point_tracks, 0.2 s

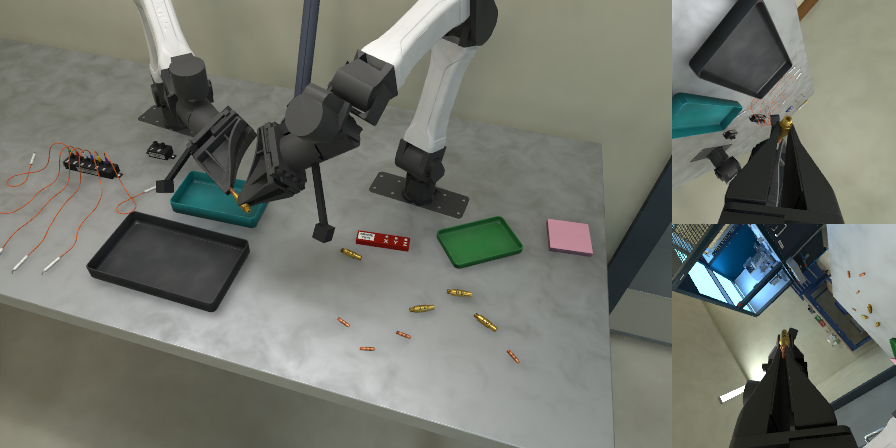R -175 -58 849, 58 63 -51, 38 34 86, 5. L -137 -35 822, -86 31 41, -49 -23 -84, 11. Camera 763, 0 -69 -73
0: (190.9, 144.5, 0.910)
1: (220.2, 183.4, 0.838)
2: (228.9, 189.7, 0.860)
10: (311.0, 172.8, 0.772)
11: (239.2, 197.3, 0.809)
12: (251.8, 202.7, 0.834)

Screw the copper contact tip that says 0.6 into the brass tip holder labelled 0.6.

0: (191.5, 145.2, 0.911)
1: (220.0, 186.7, 0.842)
2: (230.9, 187.7, 0.859)
10: (311.0, 172.9, 0.772)
11: (240.2, 197.8, 0.811)
12: (250.9, 202.4, 0.833)
